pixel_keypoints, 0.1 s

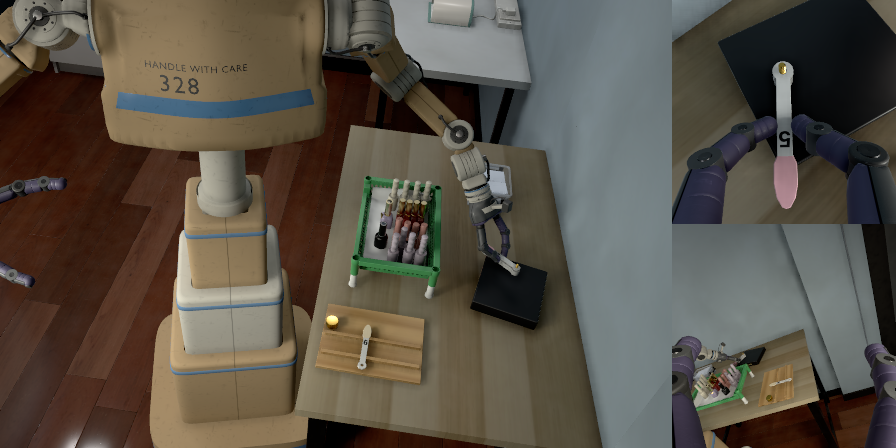R -417 9 889, 99 16 3, -14 92 -36, 126, tips 0 -74 146, 0 74 147. L 396 73 1524, 37 91 20, -74 42 -52, 10, tips 0 14 146, 0 -12 147. Base. Camera 1123, 7 -72 -69

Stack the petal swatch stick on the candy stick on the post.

R131488500222439500190582500 L646477501657549500666539502t500502500i500496500 B500500500
